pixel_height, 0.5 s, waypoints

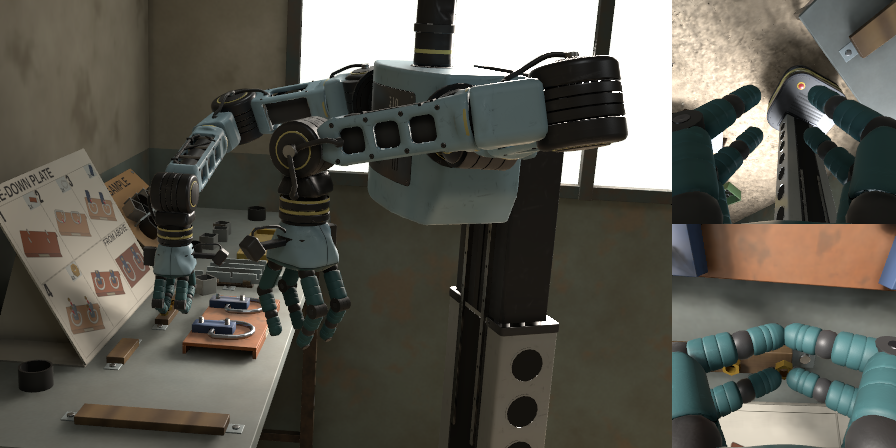R -257 529 1420, 0 100 0, -1 0 -100, 0, tips 19 -6 109, 19 7 109, -19 9 110, -19 -10 110. L -26 375 987, 1 100 -1, -70 1 72, 33, tips 19 25 131, 19 -25 131, -19 -25 131, -19 25 131. Base. Camera 546, 1 24 97, 100 -4 0

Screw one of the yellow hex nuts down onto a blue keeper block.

R181285076500455500500t500501499i500498498m500496498r500504498 L300326171500500500501t500500500i500500500m500499500r500500500 B500500500
